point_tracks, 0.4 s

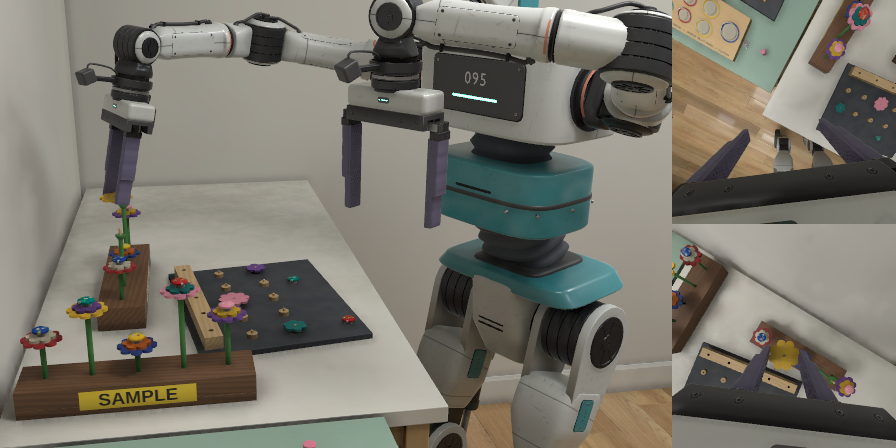R -383 -53 1431, -18 96 19, -55 -26 80, 52. L 76 -23 1131, -1 95 30, -75 -21 63, 128. Camera 602, 1 -95 -30
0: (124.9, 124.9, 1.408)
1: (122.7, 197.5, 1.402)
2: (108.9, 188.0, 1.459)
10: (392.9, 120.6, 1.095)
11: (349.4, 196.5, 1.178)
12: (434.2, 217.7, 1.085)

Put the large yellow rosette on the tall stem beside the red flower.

0: (128.0, 149.6, 1.423)
1: (124.9, 220.9, 1.421)
2: (112.9, 211.9, 1.471)
10: (392.7, 120.7, 1.095)
11: (349.2, 196.6, 1.178)
12: (434.0, 217.7, 1.085)
